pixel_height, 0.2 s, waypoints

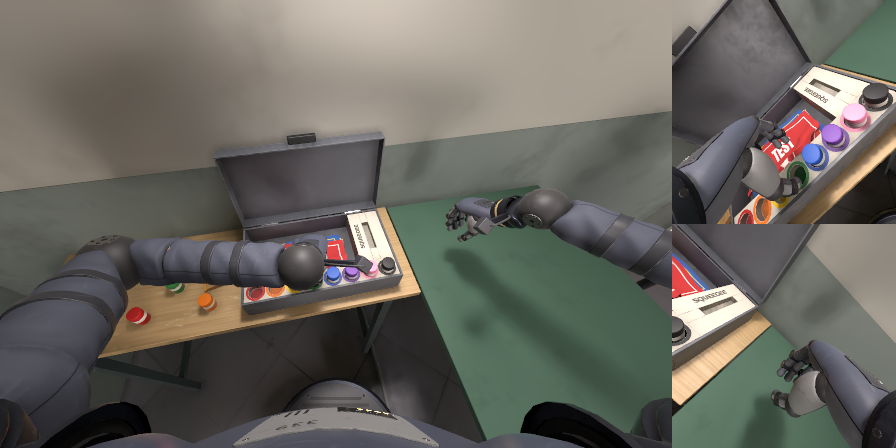R 318 528 386, 0 100 0, -36 0 93, 20, tips 15 29 124, 21 65 125, 4 64 125, -13 65 121, -28 66 109. L -40 543 293, -1 100 0, -1 0 -100, 54, tips 15 -12 125, 24 -81 126, 6 -81 125, -10 -40 66, -22 -39 59. Base. Head 0 52. Camera 675, 0 79 62, 100 0 0

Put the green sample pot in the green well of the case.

R456231148499500500501t500500500i500500500m500501500r500500501l500500500 L305265135500500500501t500500500i500500500m500500500r500500500l501500499 B500500500 E499500
